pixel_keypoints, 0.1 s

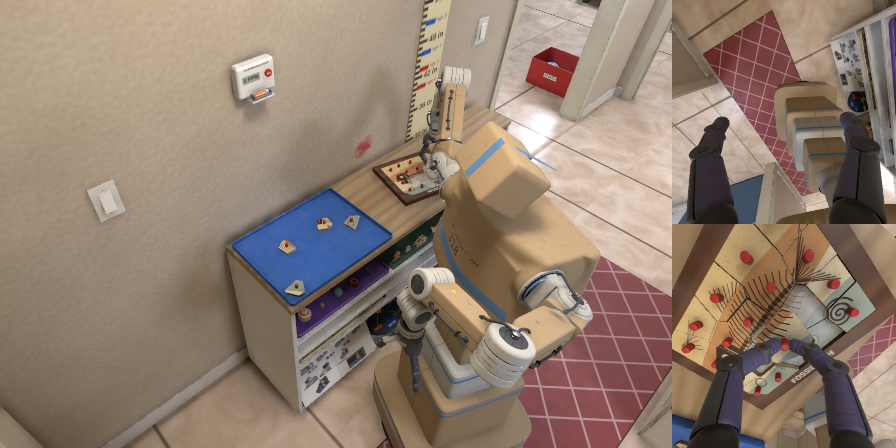R 383 -241 1975, -1 71 70, 94 26 -24, 6, tips 0 -11 146, 0 12 146. L 169 345 1224, -2 71 70, -32 -67 67, 126, tips 0 75 146, 0 -74 147. Base. Camera 1286, 1 -71 -70

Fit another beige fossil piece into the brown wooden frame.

R603372504597409503600409505t500510496i500484493 L572664500 B500500500
